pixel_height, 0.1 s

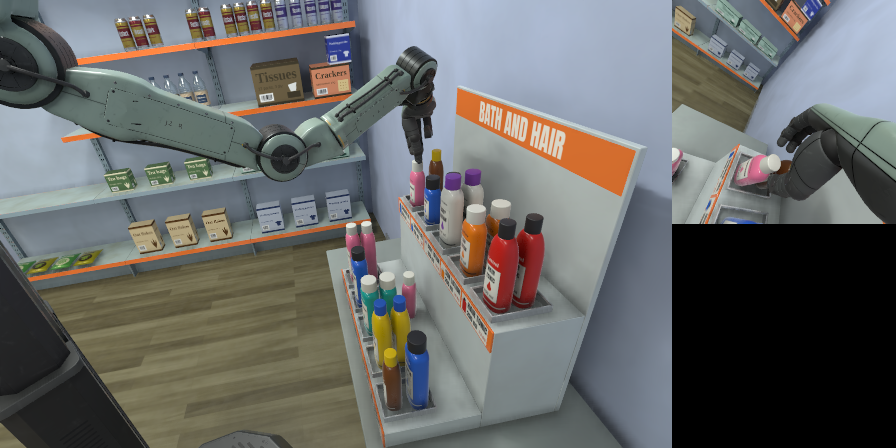R 185 343 935, 14 99 -2, 12 0 99, 49, tips 20 22 149, 31 90 150, 9 90 150, -13 49 79. Base. Camera 748, -6 50 86, 99 12 0

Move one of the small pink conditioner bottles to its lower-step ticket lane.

R416152402500500500498t500502500i500498500m500498500r500500500 B500500500
